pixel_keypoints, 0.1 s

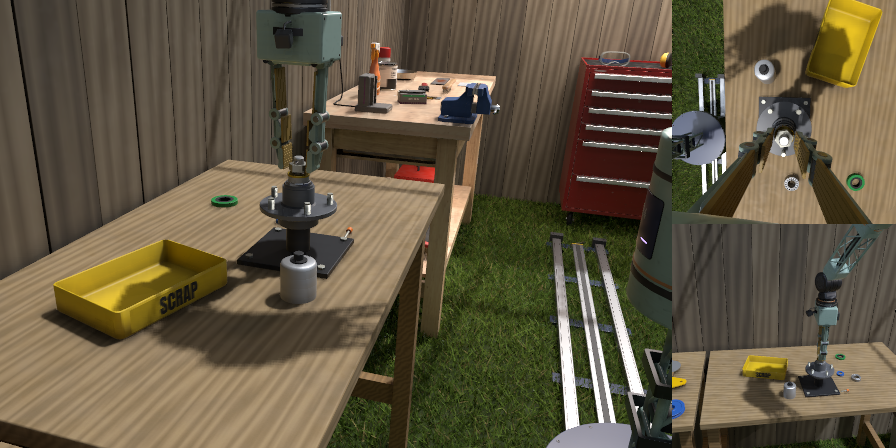R -65 -120 1063, -3 93 36, -92 -17 37, 41. Base. Camera 460, 3 -93 -36

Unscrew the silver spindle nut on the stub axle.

R462294500476401495449392505 B500500500
